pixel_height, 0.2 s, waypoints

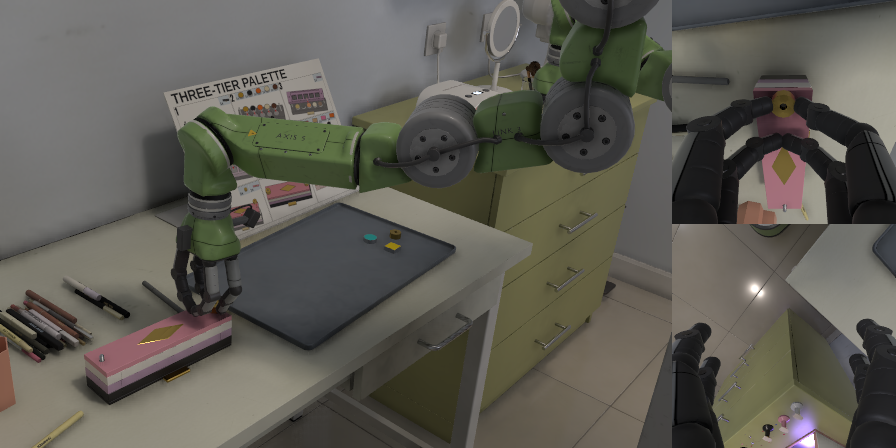R 442 491 1425, 0 100 0, -100 0 -2, 126, tips 18 -74 147, 18 74 147, -18 74 147, -18 -74 147. L -154 624 978, -5 100 -4, 70 0 -71, 16, tips 19 15 146, 18 -17 146, -18 -7 143, -18 5 142. Base. Camera 695, 3 44 90, 100 -6 0

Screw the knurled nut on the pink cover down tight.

R547139203500500500500 L202300072500560500485t500486494i500518492m500508496r500491496 B500500500
